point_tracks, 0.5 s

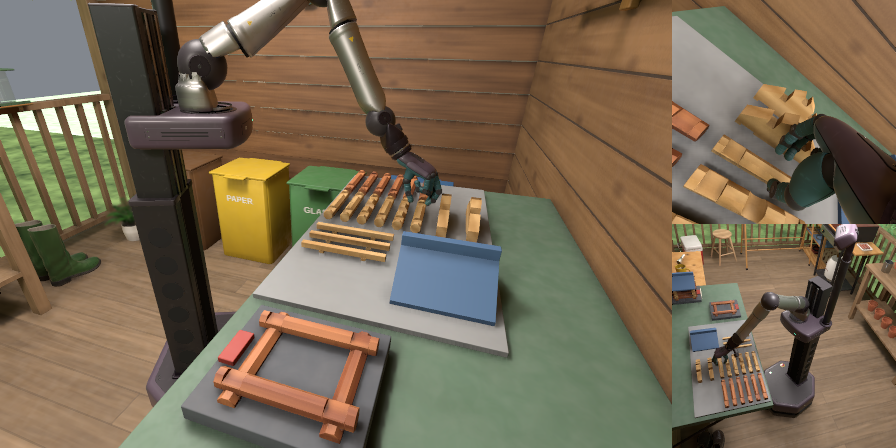R 230 -69 955, 2 90 43, 95 12 -29, 31, tips 15 23 124, 23 70 126, 6 70 125, -10 40 66, -22 39 60. Base. Camera 438, 2 -89 -45
0: (422.7, 154.8, 0.903)
1: (409.3, 197.0, 0.963)
2: (428.4, 198.8, 0.948)
3: (0.015, 0.023, 0.124)
4: (0.023, 0.070, 0.126)
5: (0.006, 0.070, 0.125)
6: (-0.010, 0.040, 0.066)
7: (-0.022, 0.039, 0.060)
base: (0.000, 0.000, 0.000)

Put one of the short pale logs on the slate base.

0: (422.9, 155.9, 0.903)
1: (409.5, 198.0, 0.963)
2: (428.8, 199.8, 0.948)
3: (0.016, 0.023, 0.124)
4: (0.024, 0.070, 0.126)
7: (-0.021, 0.039, 0.060)
